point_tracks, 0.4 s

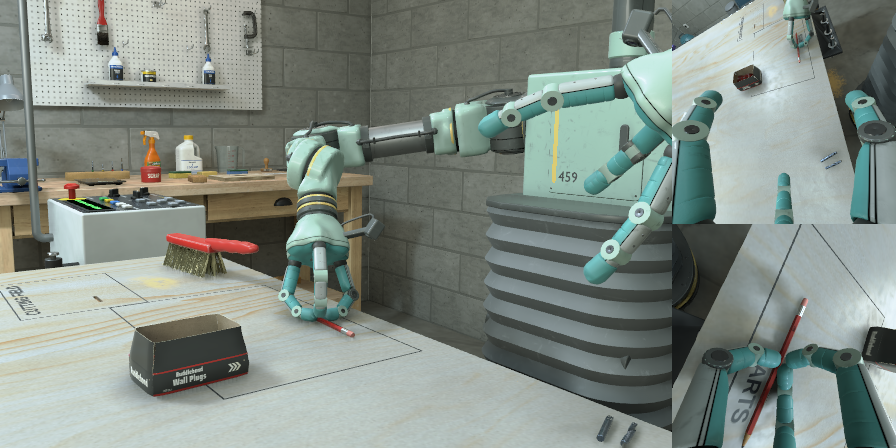R -22 130 902, 3 90 -43, -83 -22 -51, 7, tips 0 -13 133, 9 5 133, -8 6 133. L 193 -29 557, -58 57 58, 64 -12 76, 142, tips 0 82 147, 71 -41 147, -71 -41 147. Camera 265, 0 -99 -14
0: (316.8, 237.9, 0.954)
1: (326.9, 319.2, 0.909)
2: (310.5, 316.5, 0.896)
3: (0.000, -0.013, 0.133)
4: (0.009, 0.005, 0.133)
5: (-0.008, 0.006, 0.133)
10: (691.6, 91.0, 0.487)
11: (596.3, 181.2, 0.619)
12: (523.1, 196.7, 0.496)
13: (0.000, 0.082, 0.147)
14: (0.071, -0.041, 0.147)
15: (-0.071, -0.041, 0.147)

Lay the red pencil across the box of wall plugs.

0: (316.5, 231.3, 0.952)
1: (324.9, 312.3, 0.906)
2: (311.8, 310.0, 0.895)
3: (0.000, -0.012, 0.132)
4: (0.005, 0.003, 0.133)
5: (-0.004, 0.002, 0.131)
10: (691.6, 90.9, 0.488)
11: (596.4, 181.1, 0.619)
12: (523.2, 196.6, 0.496)
